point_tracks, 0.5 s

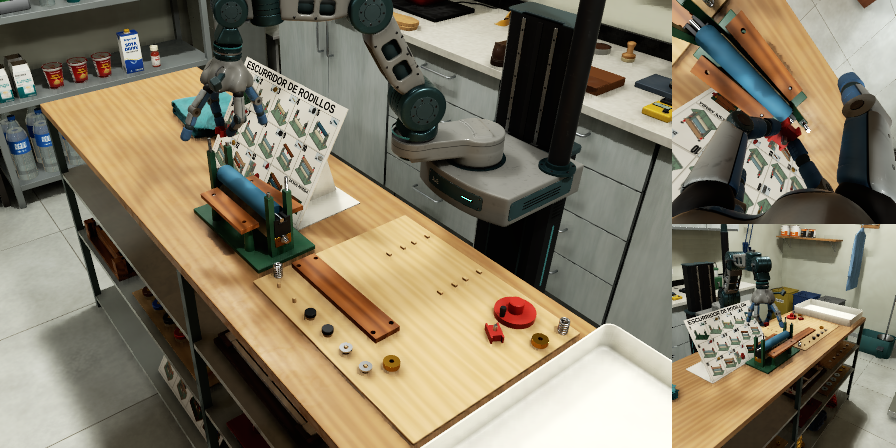R -244 -216 1454, -11 84 53, -63 -48 61, 19, tips 0 -19 156, 98 0 155, 0 19 156, -98 0 156. Base. Camera 875, 0 -83 -56
0: (226.2, 73.7, 1.390)
1: (229.5, 129.0, 1.442)
2: (220.2, 122.3, 1.466)
3: (0.000, -0.019, 0.156)
4: (0.098, 0.000, 0.155)
5: (0.000, 0.019, 0.156)
6: (-0.098, 0.000, 0.156)
base: (0.000, 0.000, 0.000)

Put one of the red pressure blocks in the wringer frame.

0: (211.3, 84.4, 1.432)
1: (219.5, 135.9, 1.492)
2: (214.5, 132.1, 1.508)
3: (0.000, -0.001, 0.147)
4: (0.099, 0.000, 0.155)
5: (0.000, -0.008, 0.140)
6: (-0.097, 0.000, 0.156)
